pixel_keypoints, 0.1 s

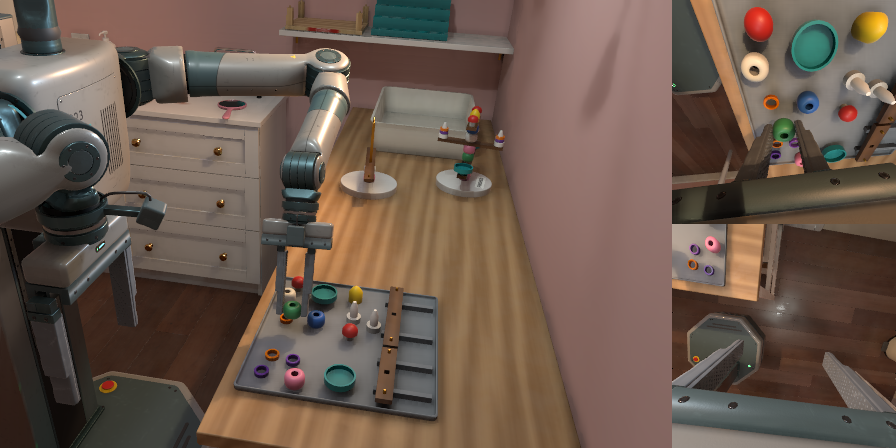R -287 155 684, -5 88 47, -16 46 -88, 128. L -82 159 1063, -8 100 5, 100 8 -5, 35. Base. Camera 698, 5 -88 -47

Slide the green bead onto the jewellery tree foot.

R249564500293634500229754500 L471488538476580539456577538 B500500500
